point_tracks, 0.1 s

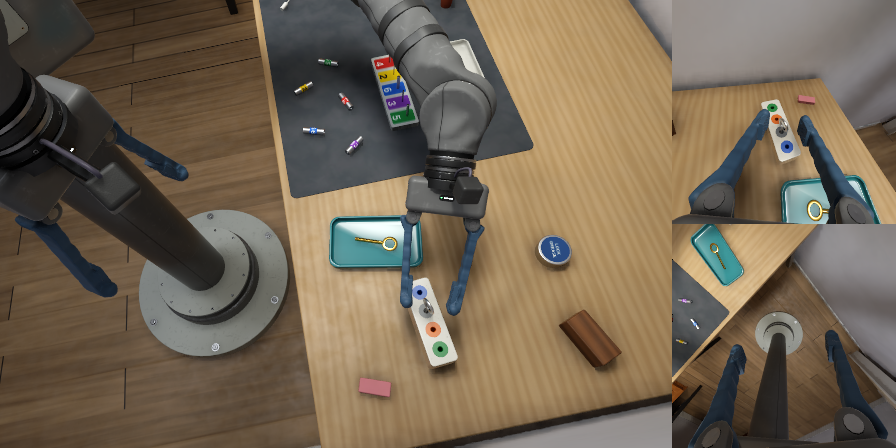R -207 0 441, 8 41 91, -38 86 -35, 124. L 129 101 578, -11 98 16, -98 -13 16, 46. Camera 654, -8 -41 -91
0: (58.1, 160.2, 0.332)
1: (171.9, 167.1, 0.466)
2: (96.3, 285.8, 0.416)
10: (442.2, 210.4, 0.559)
11: (405.3, 293.3, 0.583)
12: (453.9, 300.9, 0.573)

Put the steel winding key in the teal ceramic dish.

0: (58.2, 160.1, 0.332)
1: (172.0, 167.1, 0.466)
2: (96.4, 285.8, 0.416)
10: (440.8, 213.6, 0.565)
11: (410.7, 296.6, 0.589)
12: (447.1, 301.9, 0.581)
